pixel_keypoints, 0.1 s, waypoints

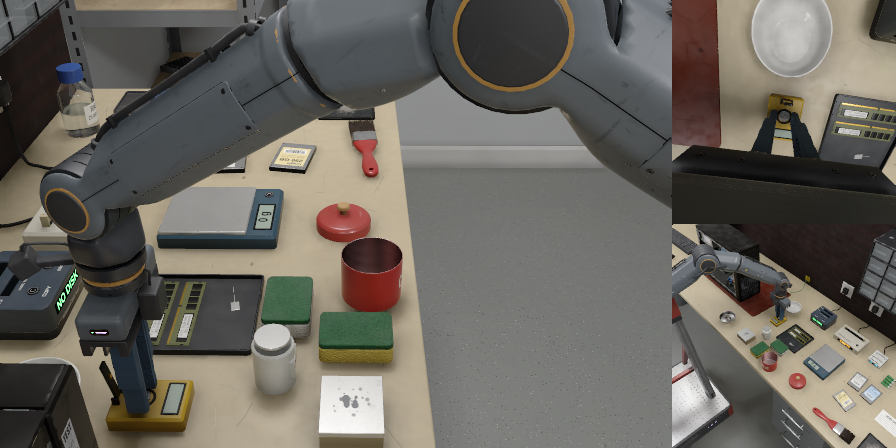R -227 194 801, 0 83 56, 2 -56 83, 26. Camera 639, -1 -83 -56

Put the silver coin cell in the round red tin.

R287630501301765504310727498
